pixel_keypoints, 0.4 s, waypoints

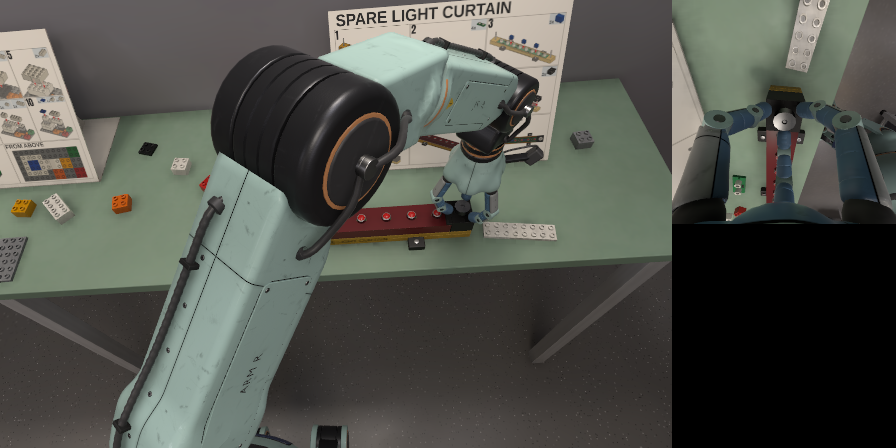R 222 -33 771, 7 52 85, -40 80 -45, 34, tips 0 -25 147, 21 13 147, -21 13 147. Base. Camera 722, -7 -52 -85

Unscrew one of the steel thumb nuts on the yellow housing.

R639406500628458496623485503t500507500i494496500m506496500 B500500500
